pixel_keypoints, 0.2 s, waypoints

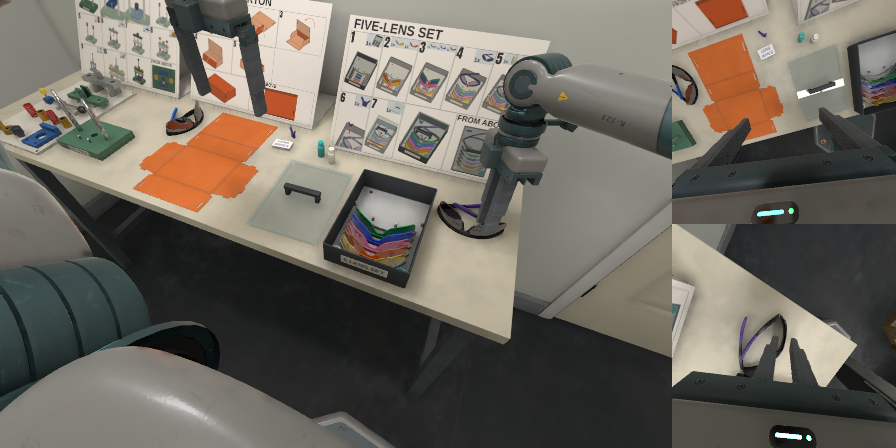R 297 -4 626, 0 80 60, -1 60 -80, 22. L -193 -232 584, 0 64 77, 85 40 -33, 128. Base. Camera 523, 0 -64 -77

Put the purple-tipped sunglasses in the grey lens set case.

R667420510644492509651512510 L375201500426327500366294500 B500500500
